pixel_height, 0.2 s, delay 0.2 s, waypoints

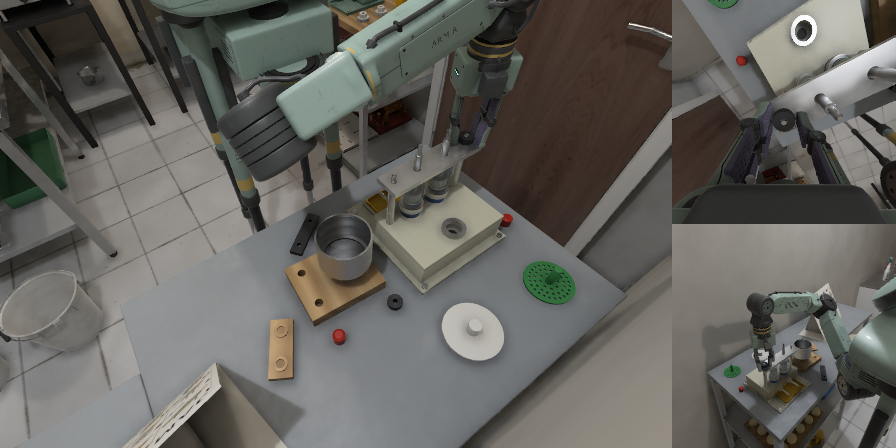R 210 419 526, 0 100 0, -100 0 -9, 32. Base. Camera 609, -4 78 62, 100 6 0

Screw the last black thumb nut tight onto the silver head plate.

R466133190499500500507 B501501500
